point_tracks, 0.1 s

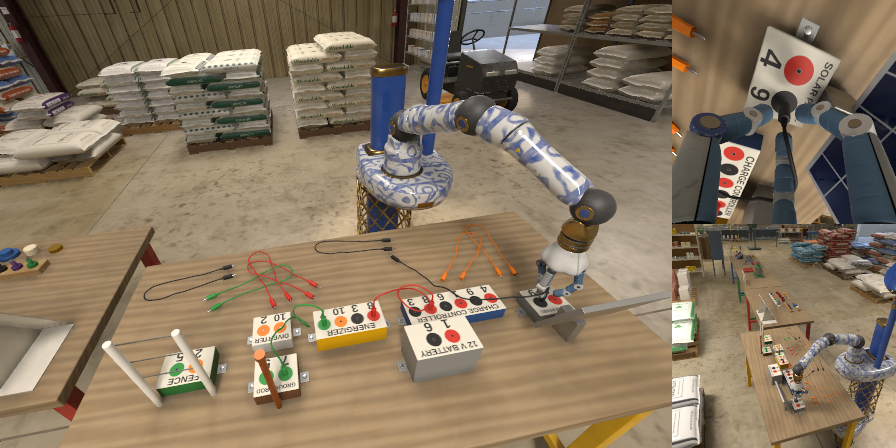R 541 166 769, 6 80 60, 3 60 -80, 26, tips 0 -21 146, 18 11 146, -18 10 147. Base. Camera 714, -6 -80 -60
0: (565.5, 253.3, 0.697)
1: (541.5, 281.2, 0.788)
2: (552.1, 295.1, 0.751)
3: (0.000, -0.021, 0.146)
4: (0.018, 0.011, 0.146)
5: (-0.018, 0.010, 0.147)
base: (0.000, 0.000, 0.000)

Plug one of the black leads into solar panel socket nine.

0: (565.5, 253.4, 0.697)
1: (542.2, 282.2, 0.785)
2: (551.3, 294.1, 0.754)
3: (0.000, -0.017, 0.146)
4: (0.014, 0.009, 0.146)
5: (-0.013, 0.007, 0.146)
